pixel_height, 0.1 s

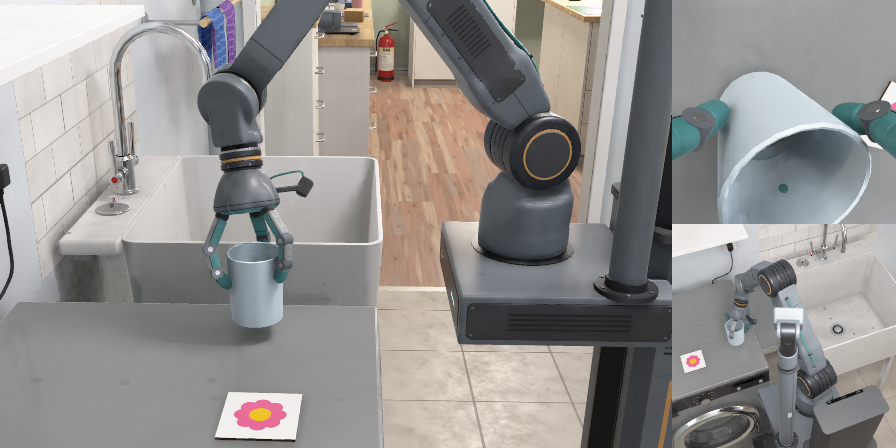R -113 484 1042, 13 94 -32, -15 -30 -94, 72, tips 0 -47 146, 37 21 146, -38 22 146. Camera 577, 0 36 93, 100 0 0

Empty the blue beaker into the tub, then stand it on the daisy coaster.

R255259117500500500486t500515497i481489495m521488494
